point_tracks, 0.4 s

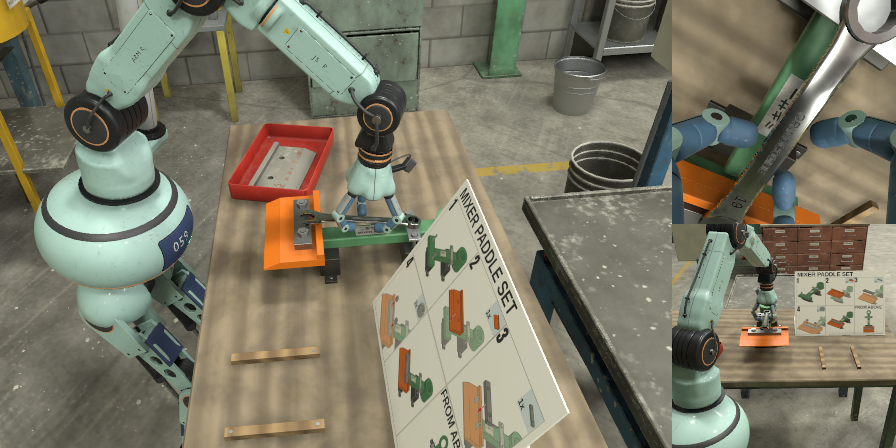R 53 3 1117, -10 78 62, 7 63 -78, 42, tips 0 -29 133, 25 14 133, -25 15 132. Base. Camera 783, -4 -78 -62
0: (370.7, 172.8, 1.043)
1: (360.6, 214.7, 1.141)
2: (364.2, 235.0, 1.093)
3: (0.000, -0.029, 0.133)
4: (0.025, 0.014, 0.133)
5: (-0.025, 0.015, 0.132)
base: (0.000, 0.000, 0.000)

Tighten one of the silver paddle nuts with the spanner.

0: (370.7, 173.0, 1.043)
1: (361.0, 216.7, 1.137)
2: (363.9, 233.2, 1.097)
3: (0.000, -0.024, 0.131)
4: (0.020, 0.011, 0.131)
5: (-0.020, 0.011, 0.131)
